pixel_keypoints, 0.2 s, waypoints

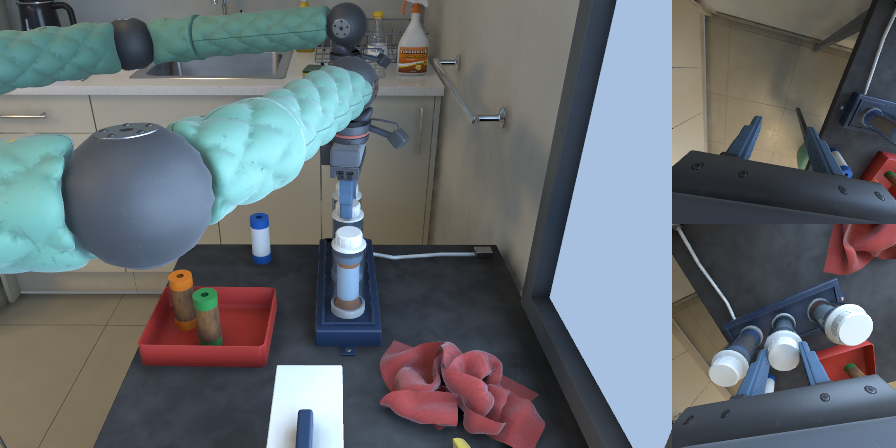R 21 -34 985, -1 88 48, -14 48 -87, 41. L 20 -230 1277, -1 88 48, 0 48 -88, 60. Camera 1416, 0 -88 -48

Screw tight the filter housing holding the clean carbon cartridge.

R512372500519461492503478509 L509266500
